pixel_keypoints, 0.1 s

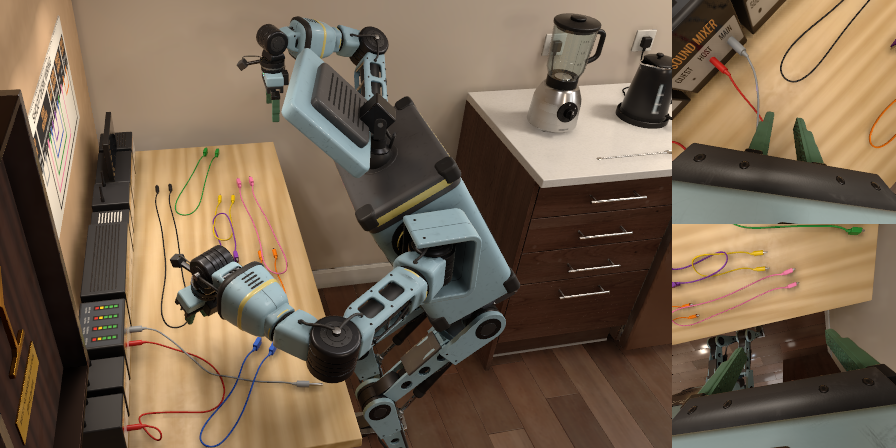R -186 -339 1959, -5 80 59, -22 -59 78, 110. L -316 206 1518, -31 57 76, 72 -37 58, 29. Base. Camera 1184, 5 -80 -59

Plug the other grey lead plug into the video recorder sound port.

R436269500440342500433312500 L384601494390632496370641503
